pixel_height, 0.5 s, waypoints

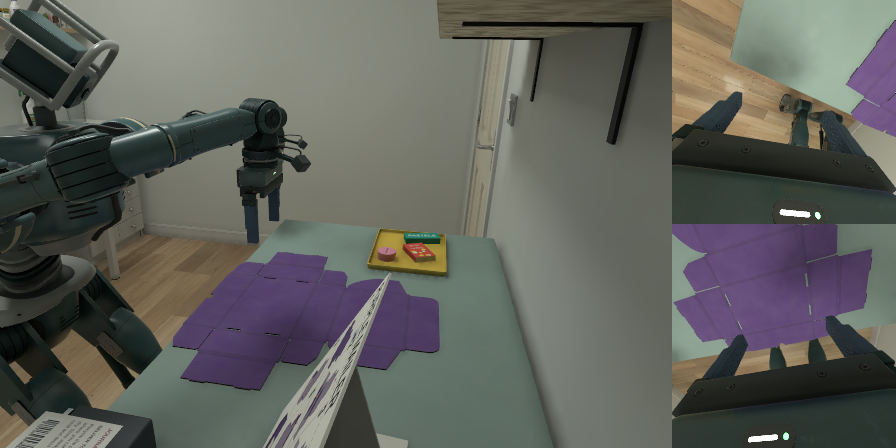R -135 320 833, 0 100 0, -19 0 -98, 110. L -178 389 1322, 0 99 -13, 2 -13 -99, 110. Base. Camera 523, 1 35 94, 100 -2 0

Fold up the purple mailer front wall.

R263225203 L276200119497507499500 B500500500
